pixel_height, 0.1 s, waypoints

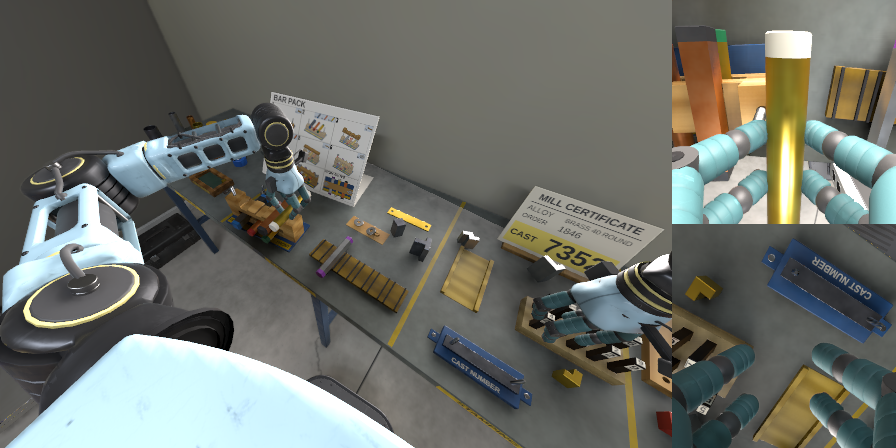R 378 398 111, 0 100 0, -100 0 9, 35, tips 18 -26 131, 19 25 131, -19 25 131, -19 -25 131. L -120 426 415, 1 100 0, 86 -1 -51, 17, tips 19 17 130, 19 -15 130, -19 -16 130, -19 17 131. Base. Head 29 50. Camera 579, 0 76 65, 100 0 0

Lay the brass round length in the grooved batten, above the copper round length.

R561326181499499499499t500500500i500500500m500499500r500500500 L260193151500497501485t500469482i500542469m500542469r500455466 B500500500
